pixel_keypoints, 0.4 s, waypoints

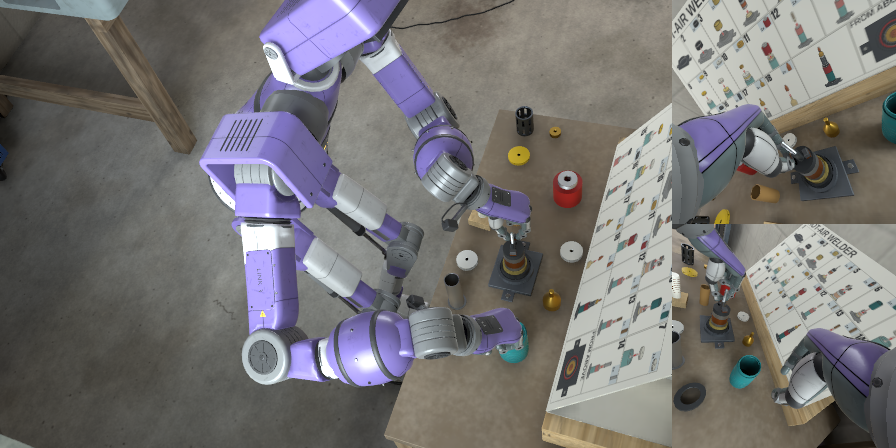R 284 211 1418, 24 52 82, 89 -46 3, 13, tips 15 27 124, 15 67 126, 6 43 74, -10 40 66. L 349 21 1591, 26 51 82, -96 6 26, 1, tips 16 -36 125, 16 -57 125, 6 -45 62, -10 -43 56. Base. Camera 1527, -23 -52 -82

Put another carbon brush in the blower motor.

R654634500650685500669670500t500499501i500500500m500500500r500500500 L670468502671516502678516503t502486496i502513495m500500500r500501500 B500500500
